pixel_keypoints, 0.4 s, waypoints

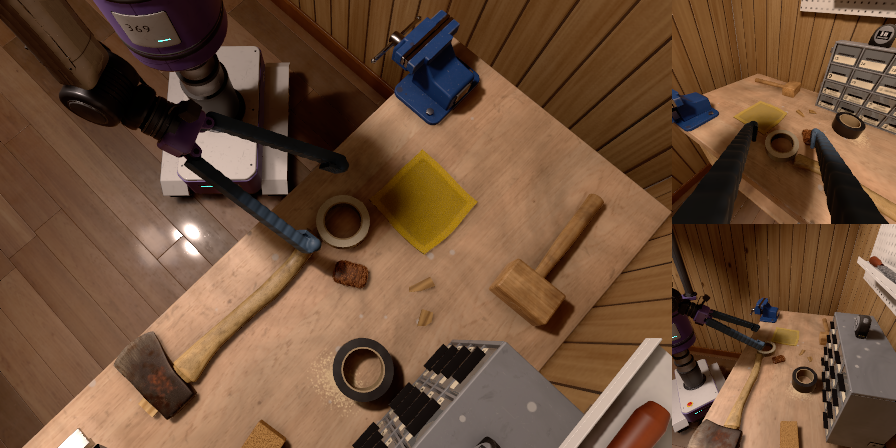R -25 -39 866, 78 39 49, -32 92 -23, 138. Camera 942, -1 -24 -97

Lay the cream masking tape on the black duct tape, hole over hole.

R436429509501416509474527509
